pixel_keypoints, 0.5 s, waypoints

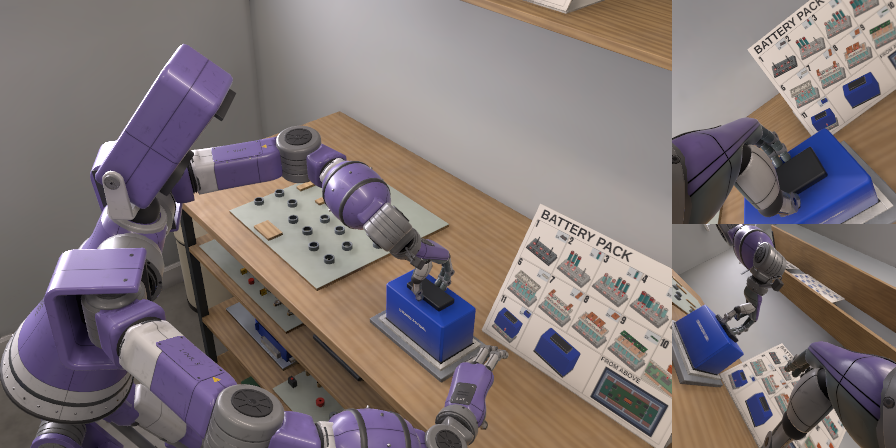R 255 282 1247, 54 24 80, 13 -97 20, 96, tips 15 -12 123, 21 106 124, 4 106 125, -13 107 122. L 194 133 1494, 4 82 57, -79 37 -48, 43, tips 15 -17 124, 24 -75 126, 7 -75 126, -10 -43 56. Base. Camera 1105, -3 -82 -57

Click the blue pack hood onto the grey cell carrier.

R619736501t500500500i500500500m500500500r500500500 L595520497577605492609577501t501514500i500485500m500486500r500503509 B500500500
